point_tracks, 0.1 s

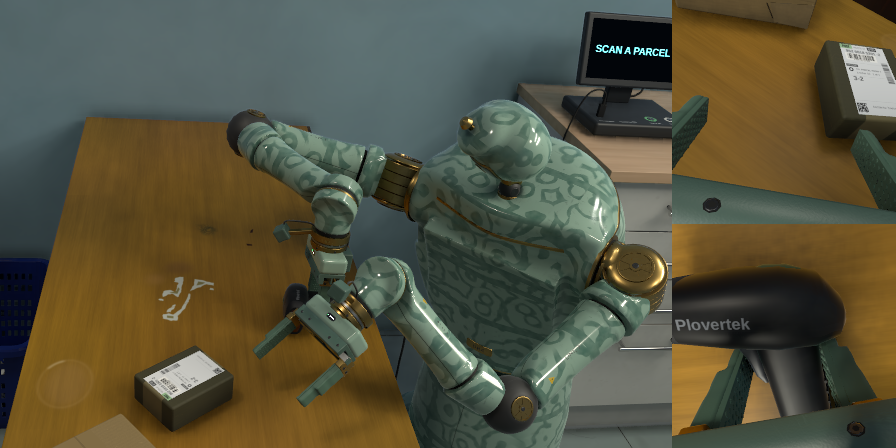R -36 146 1425, -18 90 40, -24 -44 87, 49. L -79 222 1167, -74 63 -22, -59 -46 66, 110. Camera 850, 12 -87 -49
0: (327.2, 245.0, 1.377)
1: (319.6, 313.6, 1.395)
2: (311.3, 293.6, 1.455)
10: (341.7, 318.6, 1.194)
11: (259.1, 347.1, 1.210)
12: (307.1, 398.3, 1.124)

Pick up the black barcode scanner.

0: (325.8, 240.3, 1.372)
1: (317.4, 308.8, 1.391)
2: (308.8, 289.4, 1.449)
10: (341.7, 318.7, 1.194)
11: (259.1, 347.2, 1.210)
12: (307.1, 398.3, 1.124)
